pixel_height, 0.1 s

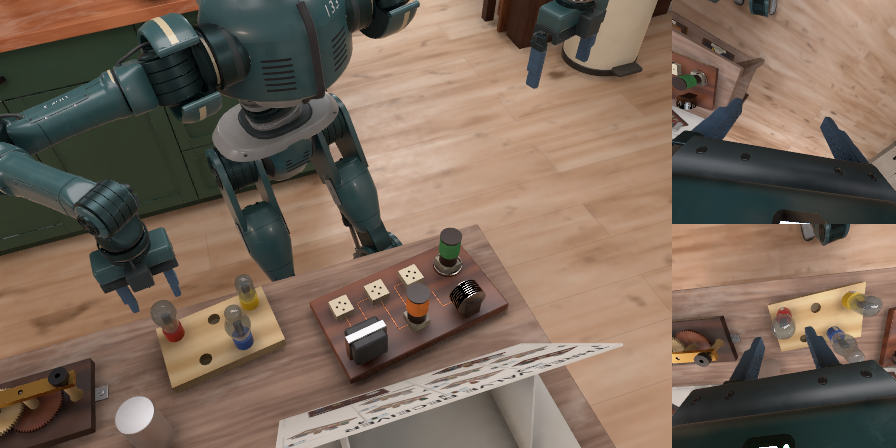R -346 740 504, -1 100 0, 91 1 41, 57. L 338 590 838, 0 100 0, 83 0 55, 110. Base. Camera 884, -6 76 65, 100 7 0

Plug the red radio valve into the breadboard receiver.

R158303120 L557065294
